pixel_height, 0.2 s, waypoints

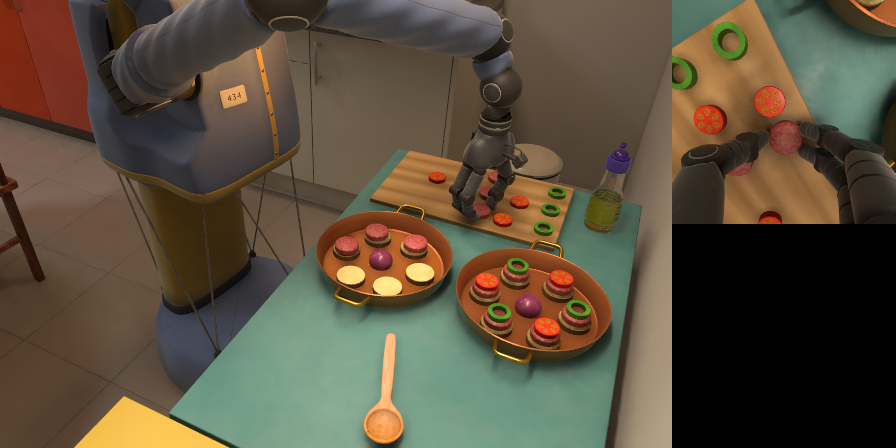R 303 694 1023, 0 100 0, -85 0 -52, 37, tips 0 -30 177, 15 30 178, -15 29 178. Base. Camera 729, 0 59 81, 100 0 0

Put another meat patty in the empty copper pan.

R481196056500500500485t500504499i500496499m500496499 B500500500
